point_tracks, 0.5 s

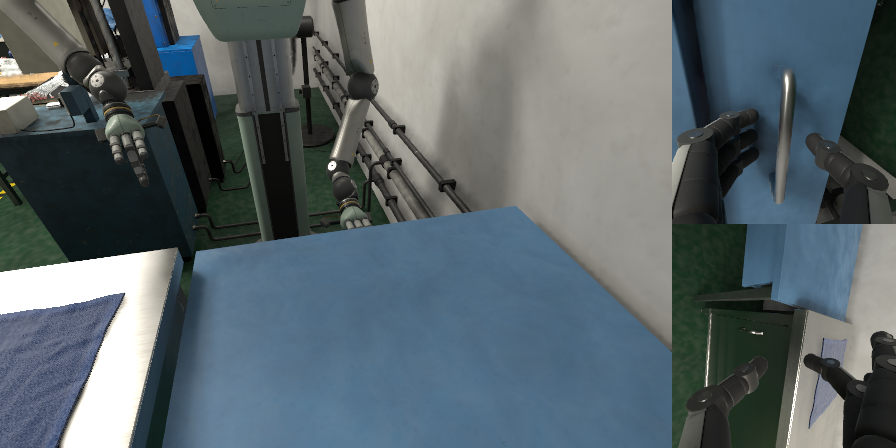R -450 -113 795, 40 91 -12, 31 -26 -92, 37, tips 0 -27 145, 23 91 139, 0 29 147, -23 91 138. L 73 81 930, 20 80 -57, -3 58 81, 50, tips 0 32 145, 23 -35 148, 0 -36 147, -23 -34 147. Base. Camera 1378, -2 -78 -62
0: (123.2, 128.7, 0.810)
1: (142.7, 178.7, 0.822)
2: (137.4, 169.1, 0.769)
3: (0.000, -0.027, 0.145)
4: (0.023, 0.091, 0.139)
5: (0.000, 0.029, 0.147)
6: (-0.023, 0.091, 0.138)
10: (352.0, 217.8, 0.998)
11: (360.9, 259.4, 0.958)
12: (363.4, 246.0, 0.901)
13: (0.000, 0.032, 0.145)
14: (0.023, -0.035, 0.148)
15: (0.000, -0.036, 0.147)
16: (-0.023, -0.034, 0.147)
base: (0.000, 0.000, 0.000)

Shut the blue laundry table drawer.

0: (123.3, 128.3, 0.811)
1: (144.5, 181.6, 0.842)
2: (135.3, 164.7, 0.750)
3: (0.000, -0.051, 0.145)
4: (0.023, 0.103, 0.128)
5: (0.000, 0.050, 0.147)
6: (-0.023, 0.100, 0.132)
10: (348.6, 206.1, 1.025)
11: (356.6, 249.6, 1.001)
12: (360.0, 228.3, 0.913)
13: (0.000, 0.056, 0.145)
14: (0.023, -0.054, 0.146)
15: (0.000, -0.054, 0.146)
16: (-0.023, -0.054, 0.146)
